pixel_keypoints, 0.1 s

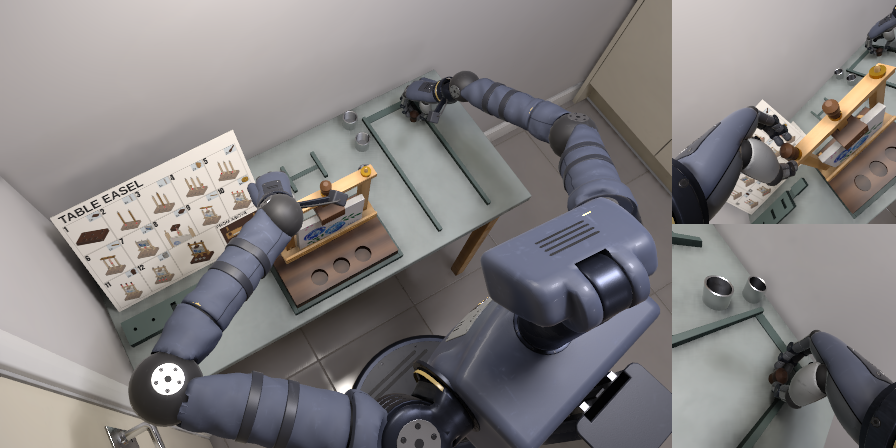R 210 -298 1622, -1 38 92, -80 -55 22, 17, tips 14 28 124, 24 60 125, 6 62 125, -10 43 56, -22 42 51. L -103 -33 1169, 0 38 92, 27 89 -37, 30, tips 15 -24 125, 23 -69 126, 6 -69 125, -10 -41 62, -22 -40 56. Base. Camera 1405, 1 -39 -92

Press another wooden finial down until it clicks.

R582295500580338501573331499t501508498i499495498m500496498r500500500l501500500 L441428490450489490443452492t500499500i500500500m500501500r500500502l500500502
